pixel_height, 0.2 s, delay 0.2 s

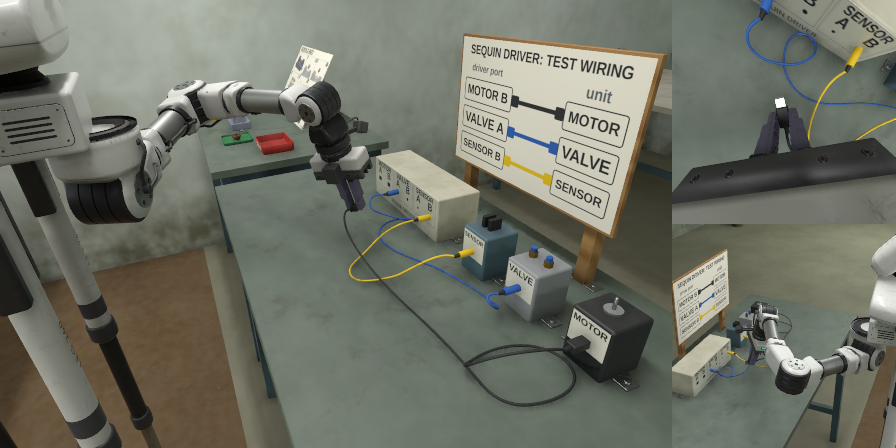R 16 398 823, 27 96 10, 84 -18 -50, 15. Base. Camera 484, -3 48 88, 100 6 0

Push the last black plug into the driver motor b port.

R363184084517564509491 B500500500
